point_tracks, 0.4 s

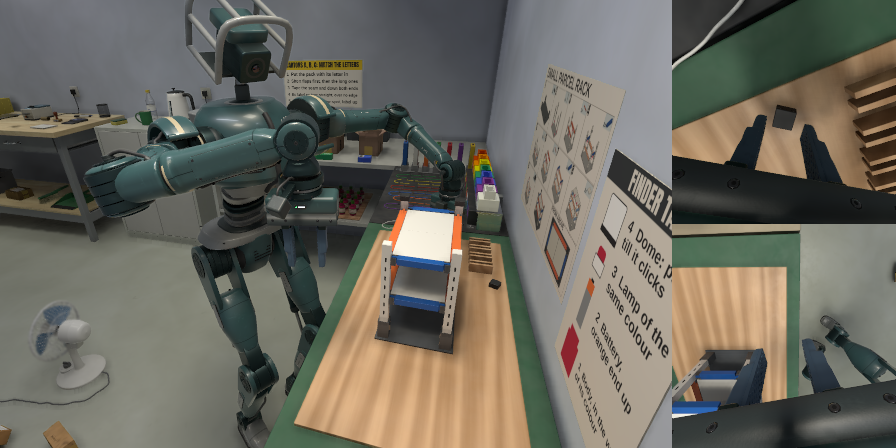R -49 59 646, 3 89 45, -100 -1 9, 41. L 364 22 1260, 2 90 45, 60 34 -72, 39. Base. Camera 645, -3 -89 -45
0: (301.2, 192.0, 0.593)
1: (323.7, 257.6, 0.644)
2: (288.7, 256.9, 0.649)
10: (448.0, 196.3, 1.206)
11: (451.3, 232.8, 1.239)
12: (436.9, 226.5, 1.281)
base: (0.000, 0.000, 0.000)

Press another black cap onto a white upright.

0: (301.3, 192.0, 0.593)
1: (323.9, 257.6, 0.644)
2: (288.6, 256.9, 0.649)
10: (446.9, 203.3, 1.217)
11: (450.4, 239.3, 1.249)
12: (436.3, 232.8, 1.292)
